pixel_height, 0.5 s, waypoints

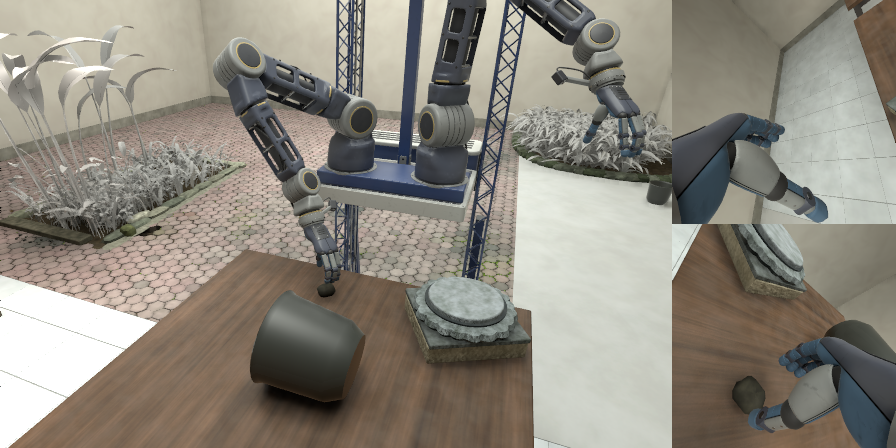R -17 569 913, 0 100 0, 51 0 -86, 61, tips 13 3 105, 17 75 106, 3 78 105, -10 79 102. L 558 238 871, 0 100 0, -28 0 96, 81, tips 13 10 103, 18 -89 104, 3 -89 105, -11 -90 102. Camera 639, 0 44 90, 100 -1 0

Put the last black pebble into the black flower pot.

R326286020500501500487t500506500i500496500m500494500r500494500 L606144401
